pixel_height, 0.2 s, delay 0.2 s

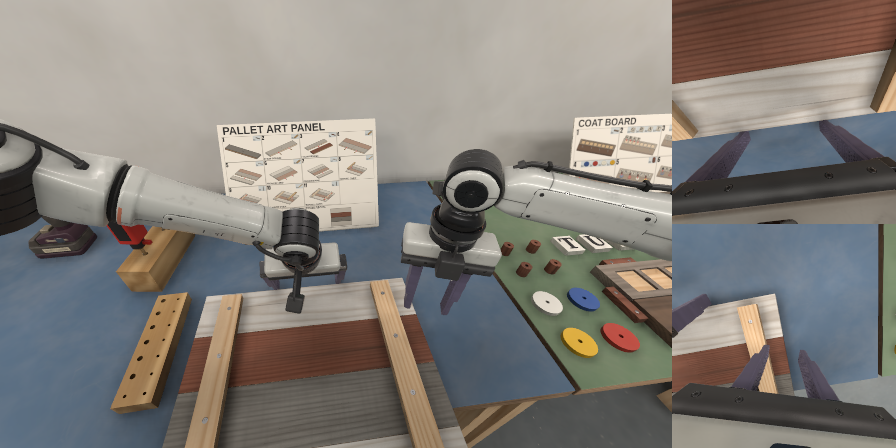R 166 428 285, 0 100 0, 98 0 -21, 54. L -65 495 384, -4 92 39, -99 1 -11, 128. Base. Head 0 40. Camera 516, 0 64 77, 100 0 0

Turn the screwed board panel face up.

R425302088 L306282032498500500501 B500500500 E500500
